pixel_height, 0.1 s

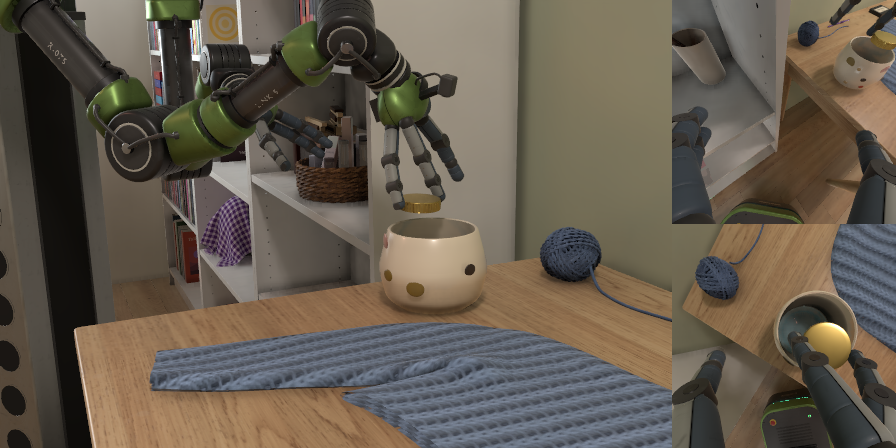R 121 206 1052, 31 94 -14, -54 5 -84, 103, tips 0 -75 145, 12 13 157, -12 76 144. L -55 202 1291, 72 65 -25, -33 0 -95, 126, tips 0 87 139, 12 -85 140, -12 -85 140. Camera 350, -1 24 97, 100 3 0

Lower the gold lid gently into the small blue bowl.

R444198125507499506501t500500500i500505501m500496502 L305156149t500500500i500499500m500500500
